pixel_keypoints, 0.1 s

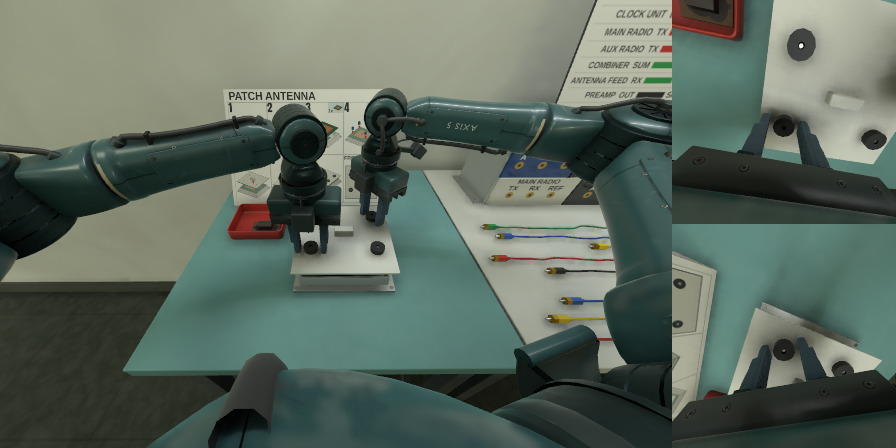R 79 -21 494, 0 74 67, 59 54 -60, 37. L -48 41 425, 0 74 67, 100 3 -3, 38. Base. Head -16 42. Camera 1194, 0 -74 -67

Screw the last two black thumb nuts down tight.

R542410500529478491541492510 L468452501484531499464530502 B500500500 E501500
